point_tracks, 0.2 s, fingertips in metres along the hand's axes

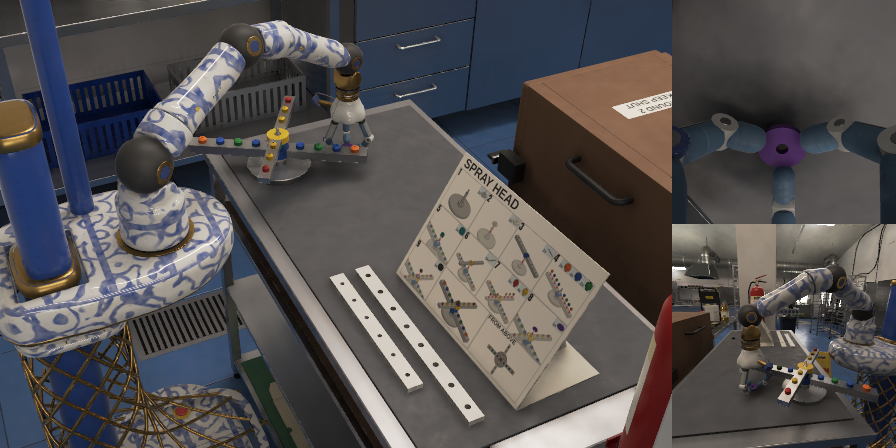R 30 -195 2187, 1 79 61, 83 -34 43, 29, tips 0 -23 133, 19 10 132, -20 11 133. Base. Camera 1206, 0 -79 -61
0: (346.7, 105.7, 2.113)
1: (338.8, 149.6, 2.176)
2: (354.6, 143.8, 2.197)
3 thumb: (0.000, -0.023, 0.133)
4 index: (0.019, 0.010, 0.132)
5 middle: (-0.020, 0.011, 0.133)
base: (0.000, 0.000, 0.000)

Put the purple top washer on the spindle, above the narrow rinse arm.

0: (346.8, 97.9, 2.100)
1: (341.2, 141.4, 2.166)
2: (352.3, 137.4, 2.181)
3 thumb: (0.000, -0.021, 0.131)
4 index: (0.015, 0.008, 0.130)
5 middle: (-0.015, 0.008, 0.130)
